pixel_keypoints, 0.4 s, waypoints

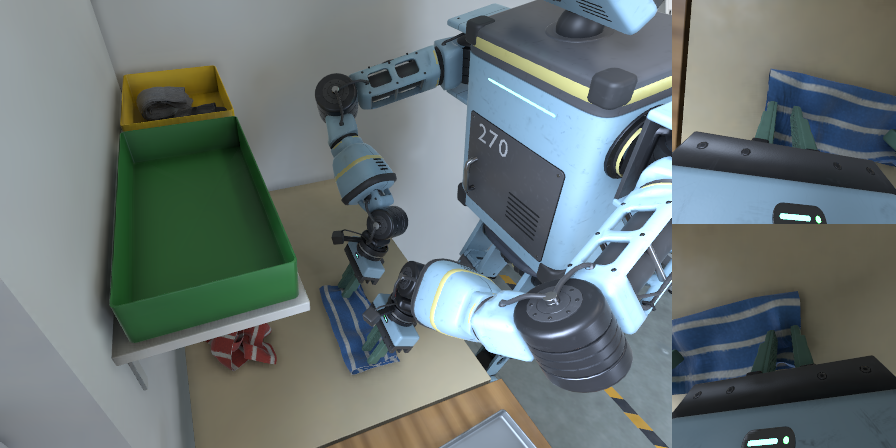R 23 156 981, -43 76 49, -29 -63 72, 21. L 74 269 850, -41 77 49, -30 -62 72, 20. Base. Camera 1553, 1 -76 -65

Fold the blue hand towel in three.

R531544501511606504507590498 L561634505530679503536700509 B500500500
